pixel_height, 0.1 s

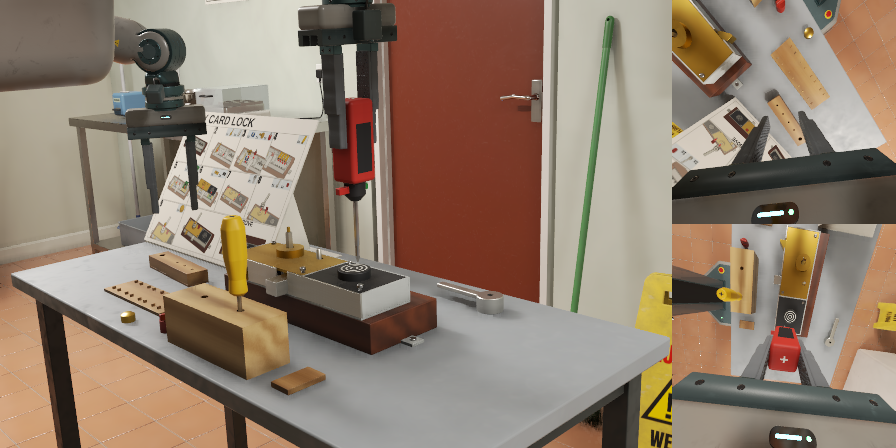R 16 133 1010, 0 100 1, 74 -1 67, 42. L -291 274 1306, 0 100 0, -98 0 -21, 54. Base. Camera 417, -1 24 97, 100 5 0

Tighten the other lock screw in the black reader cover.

R354149270499500500489 L173203143500500500500 B500500500
